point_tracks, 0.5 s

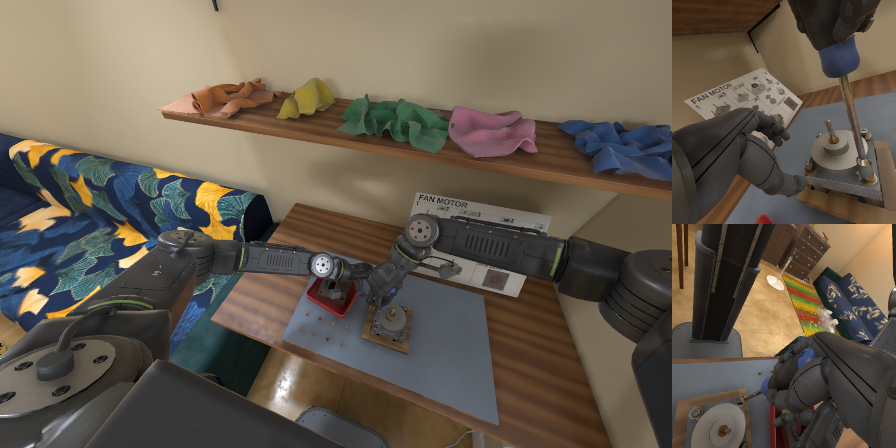R 115 183 537, 7 72 69, -88 38 -30, 21, tips 13 21 104, 20 54 105, 5 56 105, -9 36 47, -18 35 43. L 113 197 670, 42 76 50, -87 49 -1, 49, tips 13 -8 104, 20 -70 106, 5 -70 105, -8 -34 55, -18 -33 50. Base. Camera 754, 0 -70 -71
0: (387.4, 270.7, 0.454)
1: (390.0, 295.2, 0.543)
2: (376.0, 303.5, 0.531)
3: (0.013, 0.021, 0.104)
4: (0.020, 0.054, 0.105)
5: (0.005, 0.056, 0.105)
6: (-0.009, 0.036, 0.047)
7: (-0.018, 0.035, 0.043)
10: (358.0, 262.2, 0.609)
11: (362.8, 294.7, 0.669)
12: (382.8, 283.3, 0.670)
13: (0.013, -0.008, 0.104)
14: (0.020, -0.070, 0.106)
15: (0.005, -0.070, 0.105)
16: (-0.008, -0.034, 0.055)
17: (-0.018, -0.033, 0.050)
base: (0.000, 0.000, 0.000)

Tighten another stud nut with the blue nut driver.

0: (387.8, 269.5, 0.459)
1: (388.0, 300.2, 0.538)
2: (376.9, 299.0, 0.541)
3: (0.013, 0.030, 0.102)
4: (0.020, 0.049, 0.105)
5: (0.004, 0.051, 0.103)
6: (-0.008, 0.036, 0.047)
10: (358.0, 262.2, 0.609)
11: (362.7, 294.8, 0.669)
12: (382.9, 283.3, 0.670)
13: (0.013, -0.009, 0.105)
